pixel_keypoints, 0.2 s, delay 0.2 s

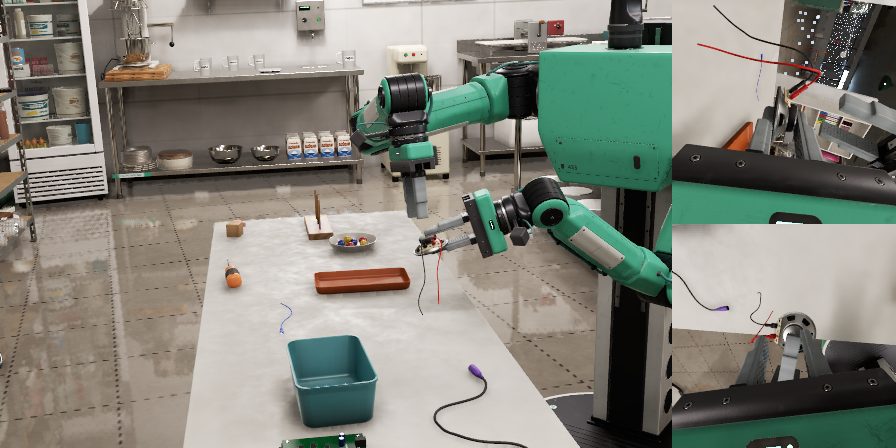R 145 -23 1520, 13 99 9, -24 -5 97, 38. L 176 29 1541, -94 32 13, -35 -91 -23, 23. Camera 606, -4 -96 -26

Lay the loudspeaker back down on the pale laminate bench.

R568381491581484502578473502 L659491500594515502597531498
